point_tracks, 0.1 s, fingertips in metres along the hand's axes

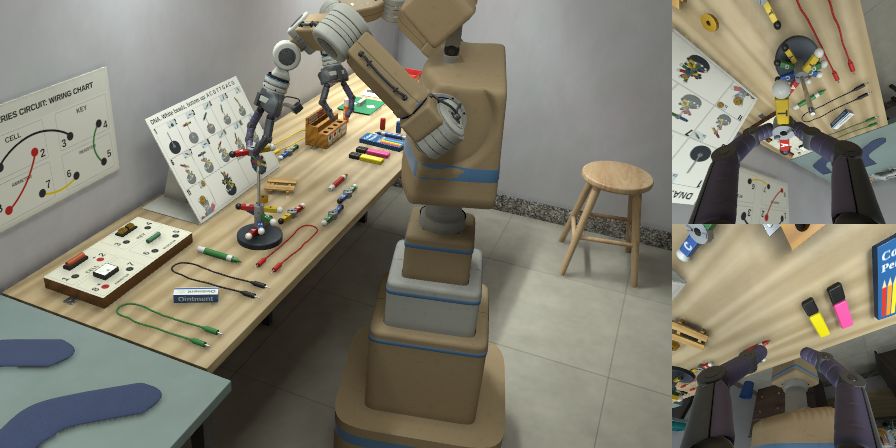R 12 -338 2166, 15 97 16, 87 -21 44, 38, tips 0 -28 146, 0 27 146. L -201 -185 1709, -36 89 28, 47 44 -77, 18, tips 0 17 145, 0 -17 146. Base. Camera 910, 3 -87 -49
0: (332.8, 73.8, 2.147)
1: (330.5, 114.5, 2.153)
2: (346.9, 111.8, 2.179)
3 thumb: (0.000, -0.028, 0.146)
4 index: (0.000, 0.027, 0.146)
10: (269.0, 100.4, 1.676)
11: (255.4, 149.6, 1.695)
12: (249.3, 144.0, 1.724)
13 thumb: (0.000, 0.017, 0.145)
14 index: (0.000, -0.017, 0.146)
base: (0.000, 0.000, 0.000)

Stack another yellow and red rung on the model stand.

0: (332.8, 73.8, 2.147)
1: (330.5, 114.5, 2.154)
2: (347.0, 111.8, 2.179)
10: (272.5, 105.1, 1.659)
11: (257.4, 153.5, 1.684)
12: (253.6, 150.0, 1.702)
13 thumb: (0.000, -0.004, 0.135)
14 index: (0.000, 0.014, 0.129)
